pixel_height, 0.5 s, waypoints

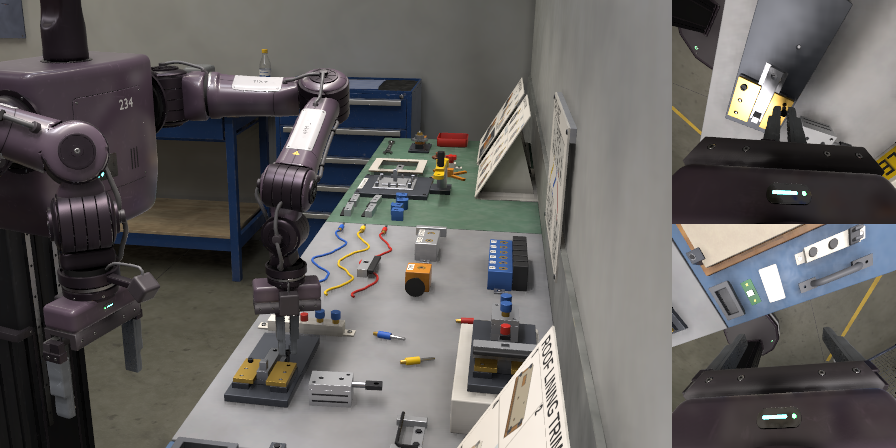R -289 483 864, 0 100 0, -43 0 -90, 110. L -86 622 1237, -1 100 0, 99 1 16, 9. Base. Camera 694, 0 31 95, 100 1 0

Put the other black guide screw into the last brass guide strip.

R100382211500500500500 L286346070500500500491 B500500500
